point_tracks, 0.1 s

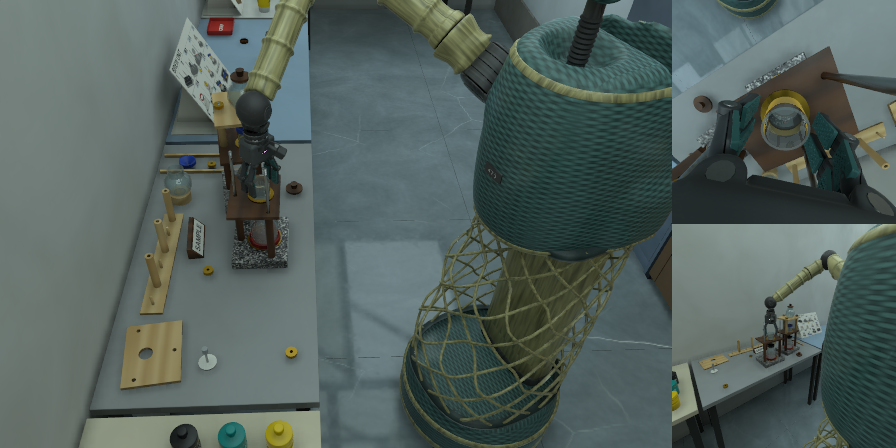R -206 -112 1543, -2 72 69, -67 50 -55, 70. Base. Camera 1972, 2 -72 -69
0: (256.0, 145.5, 1.461)
1: (271.4, 174.2, 1.568)
2: (246.6, 189.4, 1.519)
base: (0.000, 0.000, 0.000)

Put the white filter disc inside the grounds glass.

0: (255.4, 140.9, 1.450)
1: (271.0, 170.1, 1.558)
2: (246.1, 185.3, 1.509)
